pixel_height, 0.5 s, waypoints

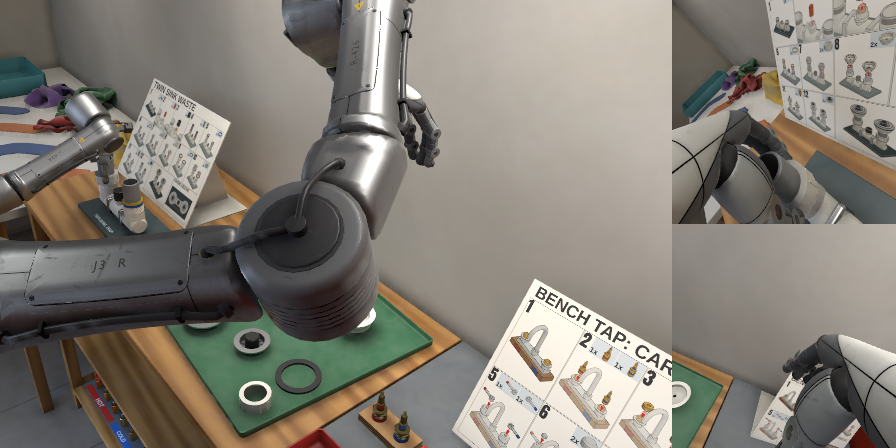R 80 354 770, 0 100 0, 89 0 47, 104, tips 9 -10 133, 25 112 135, 7 113 135, -11 113 131. L -565 730 1433, -1 100 0, 30 0 -95, 50, tips 13 -17 134, 25 -82 135, 7 -83 135, -11 -44 69. Base. Camera 843, 3 51 86, 100 -5 0

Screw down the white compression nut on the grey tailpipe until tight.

R379158489500500500500 L106172112500621499485t501485498i499507499m500507499r500499494 B500500500
